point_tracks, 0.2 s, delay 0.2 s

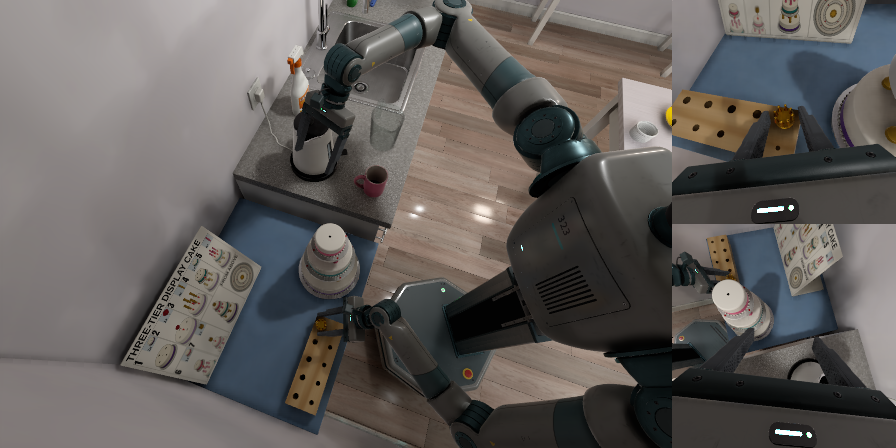R -61 -185 916, -30 66 68, -75 -61 26, 104. L -46 329 1082, -70 30 64, -1 -91 42, 50. Base. Camera 1196, 2 -42 -91
0: (325.3, 118.5, 0.834)
1: (329.8, 169.2, 0.900)
2: (297.2, 144.4, 0.932)
10: (347.7, 319.0, 1.005)
11: (321.2, 312.2, 1.096)
12: (321.0, 334.4, 1.067)
base: (0.000, 0.000, 0.000)

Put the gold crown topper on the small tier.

0: (325.3, 118.6, 0.834)
1: (329.8, 169.2, 0.900)
2: (297.2, 144.4, 0.932)
10: (347.4, 319.0, 1.005)
11: (320.9, 315.3, 1.092)
12: (320.7, 331.1, 1.071)
